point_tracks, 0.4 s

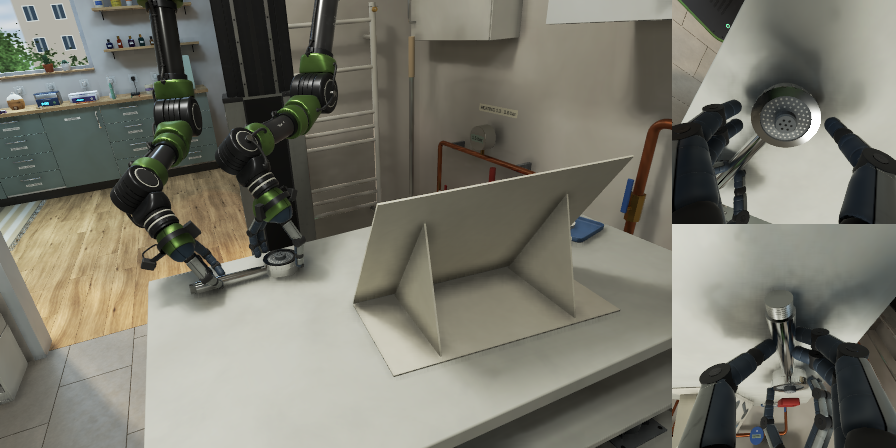R -250 114 873, 50 69 52, -37 -37 85, 16, tips 0 -17 144, 12 18 146, -12 15 145. L -123 67 909, 7 90 44, 83 19 -52, 91, tips 0 55 145, 12 -54 146, -12 -54 146. Base. Camera 480, -8 -90 -43
0: (174.9, 239.2, 0.811)
1: (216.4, 281.9, 0.858)
2: (214.2, 273.6, 0.889)
3: (0.000, -0.017, 0.144)
4: (0.012, 0.018, 0.146)
5: (-0.012, 0.015, 0.145)
10: (270.7, 203.1, 0.857)
11: (298.5, 259.7, 0.880)
12: (259.4, 248.2, 0.938)
13: (0.000, 0.055, 0.145)
14: (0.012, -0.054, 0.146)
15: (-0.012, -0.054, 0.146)
base: (0.000, 0.000, 0.000)

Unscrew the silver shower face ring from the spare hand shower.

0: (174.9, 239.2, 0.811)
1: (216.0, 280.2, 0.864)
2: (214.7, 275.3, 0.882)
3: (0.000, -0.004, 0.139)
4: (0.012, 0.006, 0.142)
5: (-0.012, 0.007, 0.142)
10: (271.1, 202.6, 0.858)
11: (276.0, 266.8, 0.859)
12: (281.4, 241.6, 0.959)
14: (0.012, -0.053, 0.146)
15: (-0.012, -0.053, 0.146)
